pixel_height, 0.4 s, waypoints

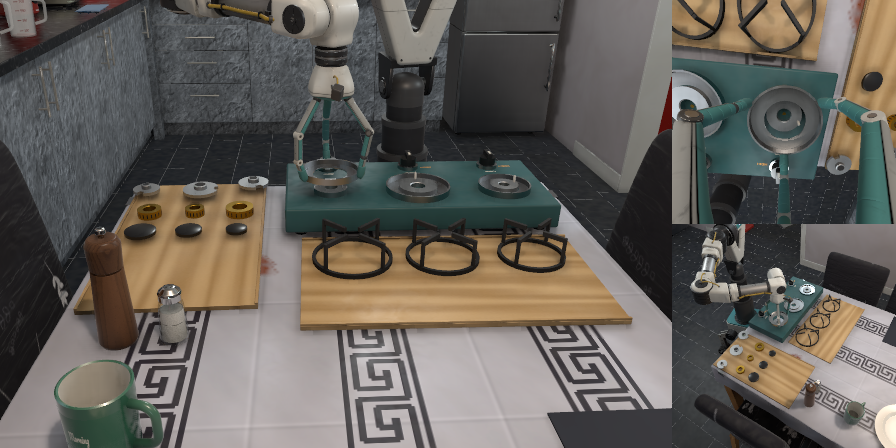R -7 440 1152, 0 100 -1, -93 0 37, 110, tips 0 -59 199, 53 32 200, -54 31 200. Base. Camera 549, 0 44 90, 100 -1 0

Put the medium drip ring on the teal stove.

R330170104501500500485t500514500i481489499m519488500 B500500500
